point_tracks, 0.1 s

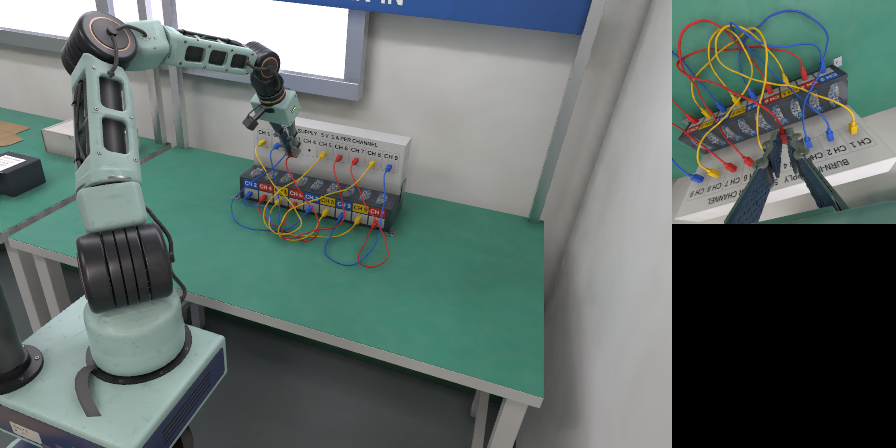R -115 -196 1295, 17 54 83, -89 -27 36, 11. Base. Camera 674, 6 -86 -50
0: (278.5, 114.3, 1.196)
1: (295.8, 148.8, 1.289)
2: (285.6, 146.2, 1.300)
base: (0.000, 0.000, 0.000)

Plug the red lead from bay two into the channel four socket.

0: (285.2, 116.0, 1.217)
1: (298.6, 148.6, 1.316)
2: (291.8, 147.1, 1.321)
